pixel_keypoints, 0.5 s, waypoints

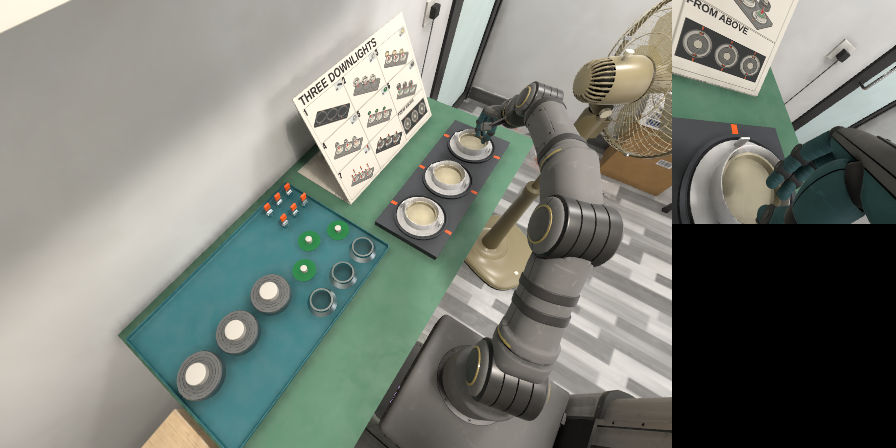R 388 -233 825, 5 51 86, -4 -86 51, 13, tips 13 26 104, 20 52 105, 6 52 105. Base. Camera 688, -5 -51 -86

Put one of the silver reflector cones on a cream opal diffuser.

R653313431640392424630358455t500477500i500523500m500524500 B500500500
